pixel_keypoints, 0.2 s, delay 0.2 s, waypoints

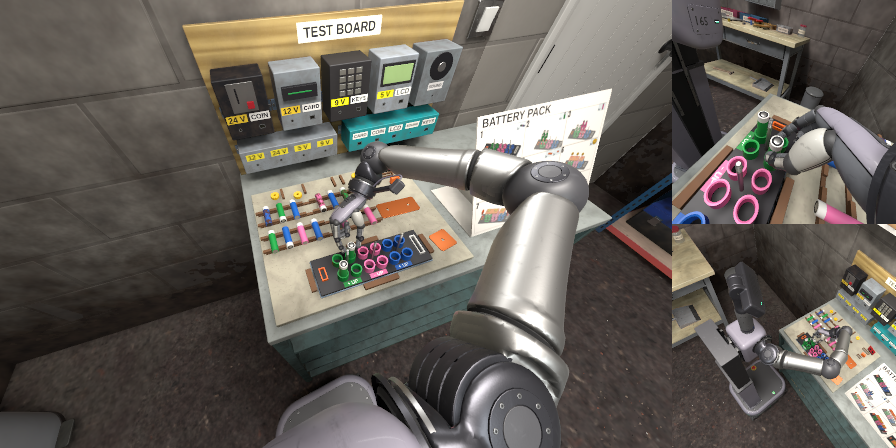R 33 49 551, 19 93 30, -94 26 -21, 12, tips 12 22 104, 13 57 106, 5 37 59, -8 34 53. Base. Head -25 52. Camera 1386, 0 -61 -79

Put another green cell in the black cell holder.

R504444468519521469509526472t500500501i500499500m500500503r500500501 B499500500
